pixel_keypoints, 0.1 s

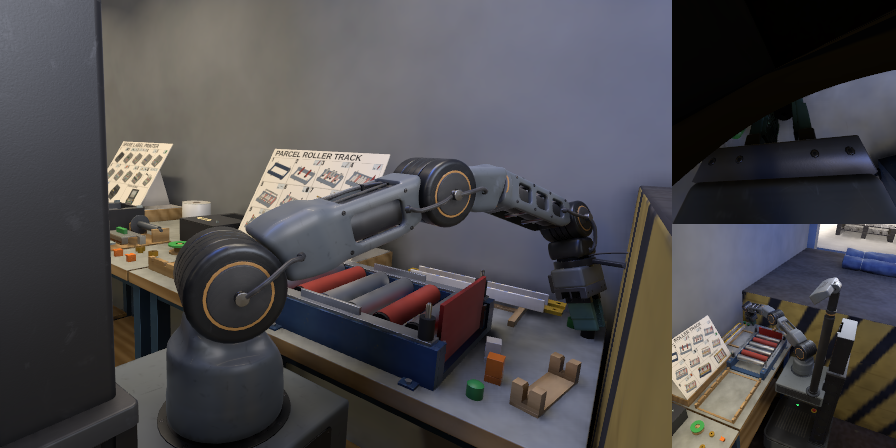R 465 180 722, 17 98 -11, -79 6 -62, 20. Base. Camera 299, 6 -98 -17

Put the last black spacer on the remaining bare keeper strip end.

R734543499752638491747641508 B500500500
